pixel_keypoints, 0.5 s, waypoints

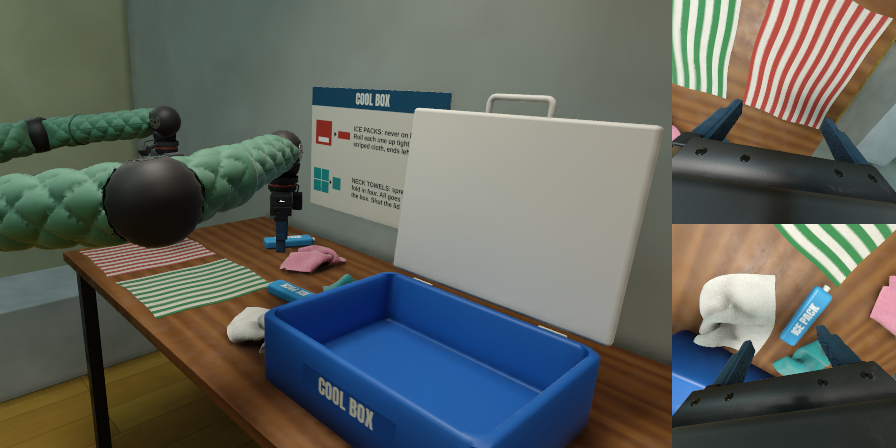R -125 38 1159, -4 96 27, -4 -27 96, 87. L -501 -96 1507, -4 96 27, -77 -20 61, 110. Camera 525, 3 -96 -27

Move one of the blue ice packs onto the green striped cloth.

R453464528444548533461529521 L331391500322446500346456500
